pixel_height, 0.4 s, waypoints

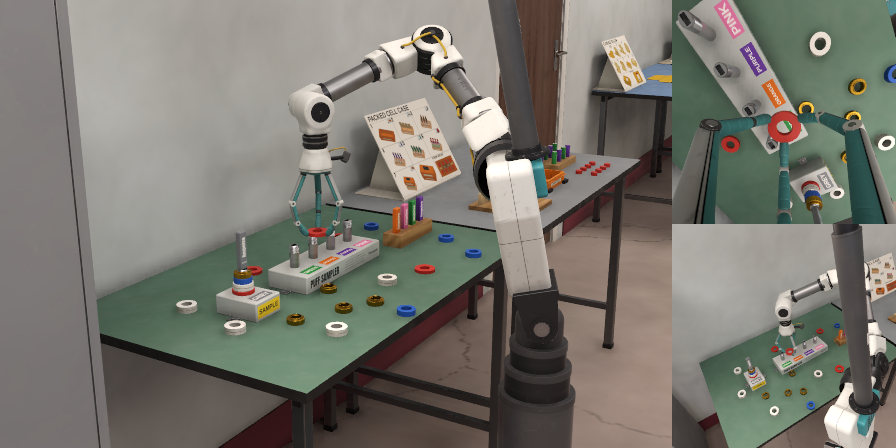R -55 656 2133, 0 100 0, -5 0 -100, 45, tips 0 -28 199, 26 15 199, -25 15 199. Base. Camera 795, 0 29 96, 100 2 0

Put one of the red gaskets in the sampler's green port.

R317228139500500500485t500511498i486491496m514491496 B504501513
